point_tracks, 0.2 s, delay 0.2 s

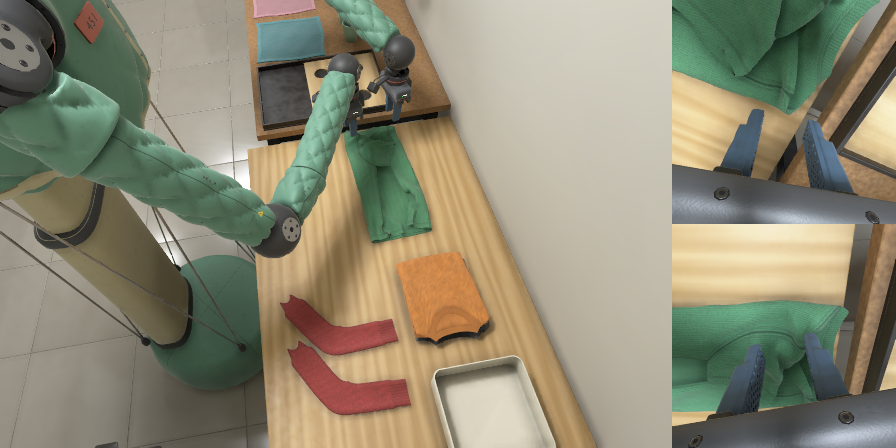R 44 -291 1370, 11 54 83, -37 -76 54, 36. L 174 -344 1395, 2 57 82, -38 -76 53, 36. Base. Camera 1073, -6 -55 -83
0: (346.2, 95.6, 1.269)
1: (353.2, 132.4, 1.355)
2: (346.1, 120.5, 1.385)
10: (395.0, 78.7, 1.296)
11: (387.6, 105.4, 1.410)
12: (395.7, 116.8, 1.380)
base: (0.000, 0.000, 0.000)

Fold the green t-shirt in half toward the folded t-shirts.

0: (343.1, 90.4, 1.292)
1: (348.8, 127.5, 1.376)
2: (344.9, 115.0, 1.407)
10: (395.3, 80.3, 1.302)
11: (389.2, 106.3, 1.417)
12: (394.4, 118.5, 1.386)
